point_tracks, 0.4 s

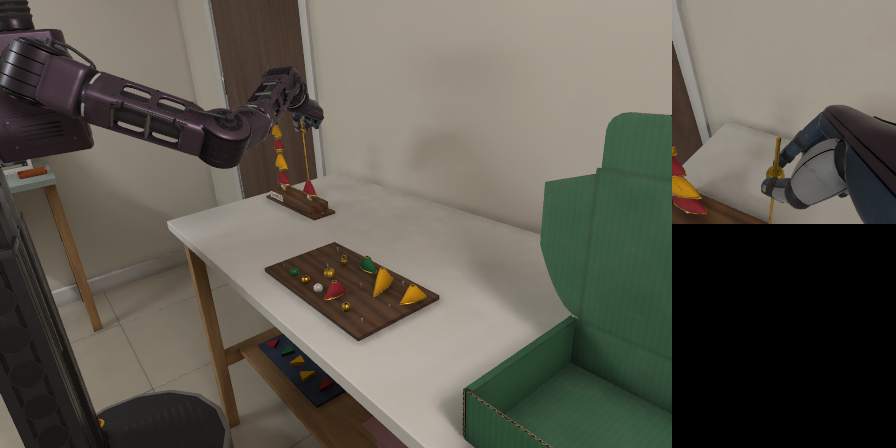R -85 -252 1232, -23 59 77, 81 -32 48, 5, tips 14 26 105, 13 50 106, 6 37 55, -8 35 49, -18 34 44. Base. Camera 458, -9 -92 -38
0: (311.0, 89.9, 1.140)
1: (298.5, 128.1, 1.226)
2: (306.5, 126.0, 1.238)
3: (0.014, 0.026, 0.105)
4: (0.013, 0.050, 0.106)
5: (0.006, 0.037, 0.055)
6: (-0.008, 0.035, 0.049)
7: (-0.018, 0.034, 0.044)
base: (0.000, 0.000, 0.000)

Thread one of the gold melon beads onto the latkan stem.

0: (314.8, 126.7, 1.173)
1: (303.2, 161.0, 1.262)
2: (309.5, 159.1, 1.271)
3: (0.014, 0.034, 0.103)
4: (0.014, 0.041, 0.104)
